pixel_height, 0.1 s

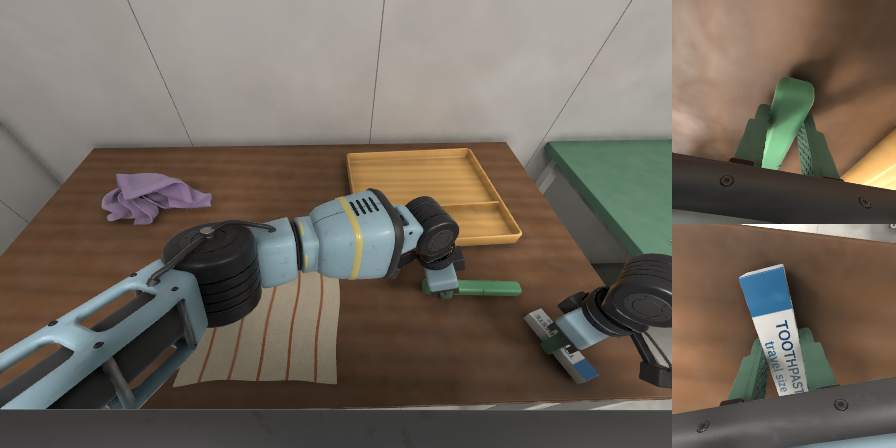R 404 542 172, 0 100 0, -94 0 -35, 29. L 222 538 284, 38 92 -1, 2 1 100, 27. Base. Head 0 50. Camera 559, 0 77 64, 100 0 0

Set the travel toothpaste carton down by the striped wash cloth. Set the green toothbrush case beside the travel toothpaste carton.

R560337039500492500497 L438278054500500500495 B500500500
